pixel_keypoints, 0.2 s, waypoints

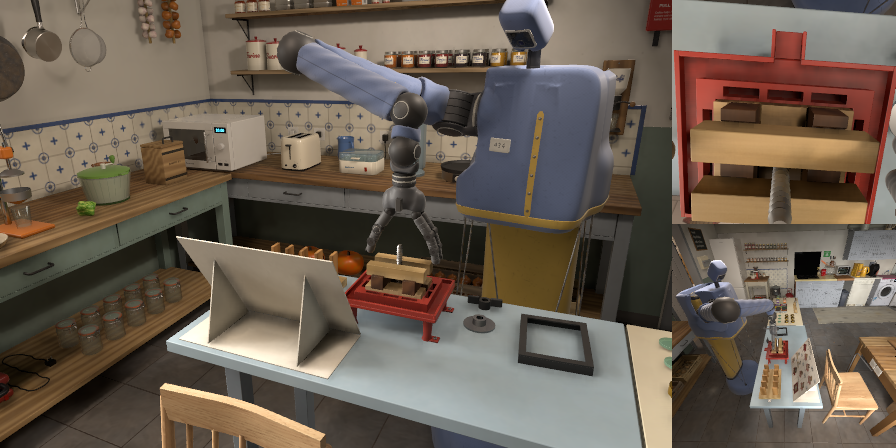R 177 68 1307, 3 94 34, 91 11 -40, 152, tips 0 -92 177, 15 90 178, -15 90 178. Base. Camera 1520, -3 -94 -33

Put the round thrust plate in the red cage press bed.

R566468498536528496597539499t500509500i500492500m500492500 B500500500
